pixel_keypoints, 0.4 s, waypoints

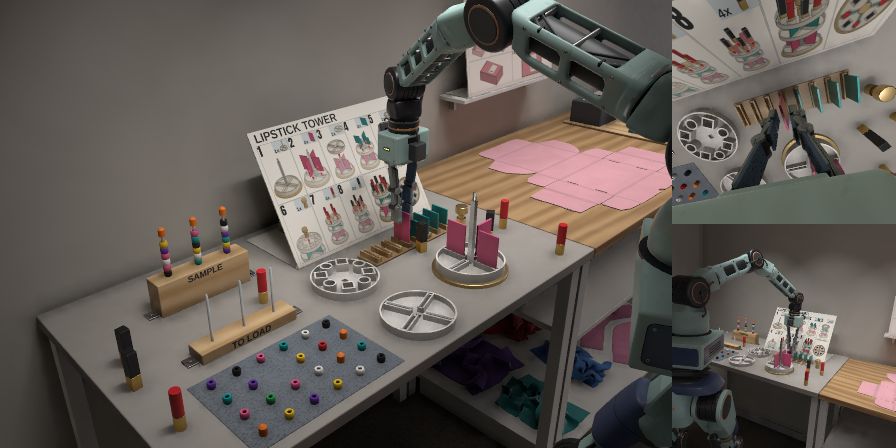R 143 -28 1402, 2 90 42, 76 -29 57, 20. Base. Camera 1408, -3 -90 -43

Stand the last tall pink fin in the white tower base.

R565401500561481504568476496
